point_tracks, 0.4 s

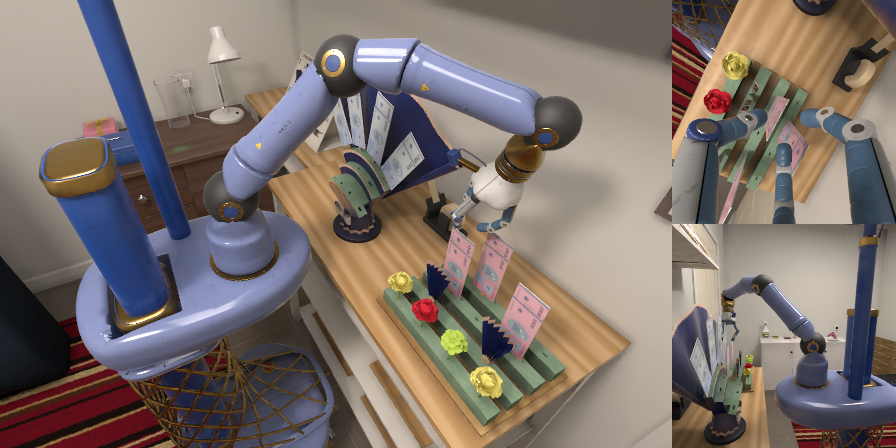R 265 -12 735, -15 52 84, 88 -31 35, 40, tips 0 -28 147, 24 14 146, -24 14 147. Base. Camera 754, -2 -76 -65
0: (500.7, 180.0, 0.634)
1: (457.2, 221.8, 0.724)
2: (479.9, 212.5, 0.745)
3: (0.000, -0.028, 0.147)
4: (0.024, 0.014, 0.146)
5: (-0.024, 0.014, 0.147)
base: (0.000, 0.000, 0.000)

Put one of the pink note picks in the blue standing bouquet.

0: (502.1, 186.9, 0.647)
1: (459.4, 226.8, 0.738)
2: (481.8, 217.5, 0.758)
4: (0.024, 0.014, 0.147)
